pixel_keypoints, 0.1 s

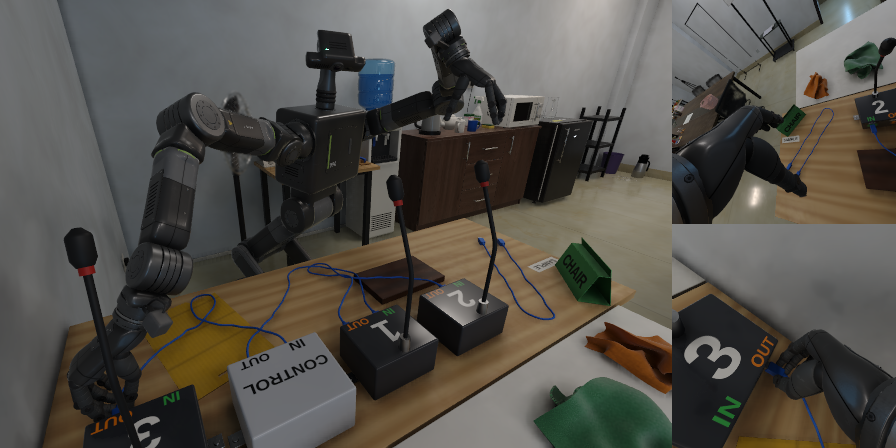R -331 278 508, 6 93 36, -85 23 -48, 9, tips 16 34 124, 21 60 126, 4 57 126, -12 52 122, -28 52 110. L 333 -262 828, 0 91 40, -81 -23 53, 96, tips 15 12 123, 21 -106 124, 4 -106 125, -13 -107 122, -28 -104 102. Base. Camera 1269, 0 -91 -40

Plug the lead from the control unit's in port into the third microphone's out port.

R258678496289769491274779500t503526490i499483493m501491496r499499500l500500500 L641260500 B500500500
